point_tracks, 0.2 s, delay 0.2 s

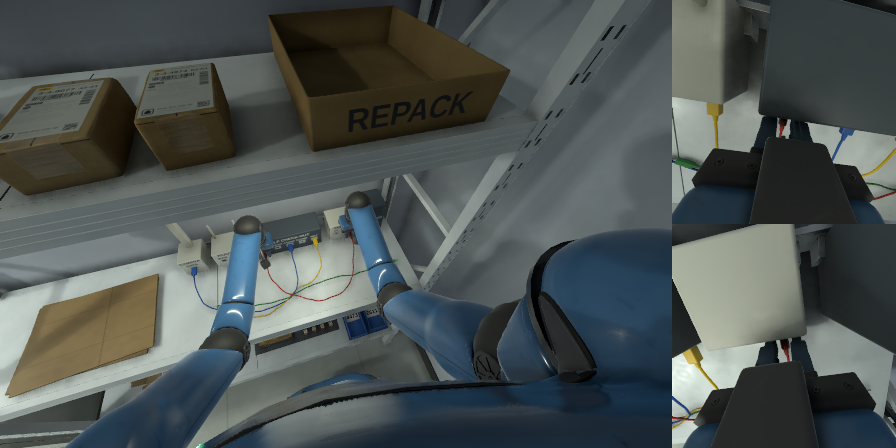R 55 35 958, -6 45 89, 96 -23 18, 22. L -263 110 899, -6 44 90, 96 -23 17, 22. Base. Camera 828, 0 -61 -79
0: (352.8, 217.8, 0.850)
1: (343.9, 233.3, 0.954)
2: (354.1, 230.8, 0.961)
10: (256.0, 240.7, 0.791)
11: (269.3, 251.3, 0.903)
12: (257.8, 254.2, 0.895)
base: (0.000, 0.000, 0.000)

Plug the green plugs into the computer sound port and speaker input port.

0: (355.7, 215.5, 0.819)
1: (346.6, 231.2, 0.924)
2: (357.3, 229.3, 0.929)
10: (253.1, 239.2, 0.762)
11: (266.8, 250.3, 0.873)
12: (255.0, 253.7, 0.865)
